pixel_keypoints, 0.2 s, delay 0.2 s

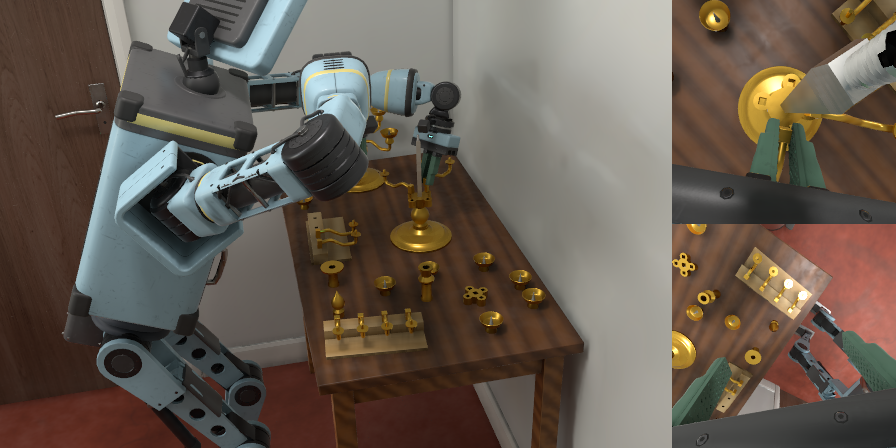R 12 -85 1492, 8 86 50, -59 45 -67, 110. L 224 -110 1964, -20 95 22, -67 -30 68, 11. Base. Camera 1055, -8 -86 -50

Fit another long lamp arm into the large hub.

R500343500 L600364501586433500592436503 B500500500
